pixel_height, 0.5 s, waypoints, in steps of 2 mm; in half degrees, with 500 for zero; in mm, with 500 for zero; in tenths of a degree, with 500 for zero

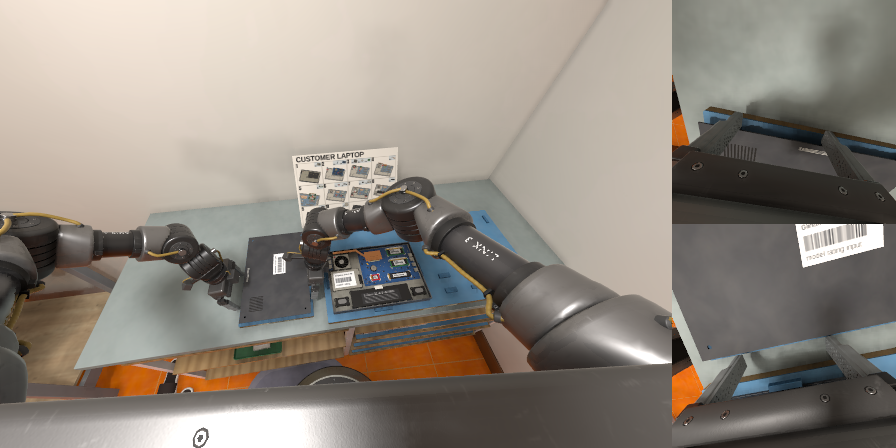R -82 733 338, -14 99 -2, -15 0 99, 110. L -334 734 300, 14 99 2, -14 0 99, 110. Base. Camera 1591, 0 78 63, 100 0 0

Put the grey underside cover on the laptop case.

R309279429500501500501 L239289428 B500500500
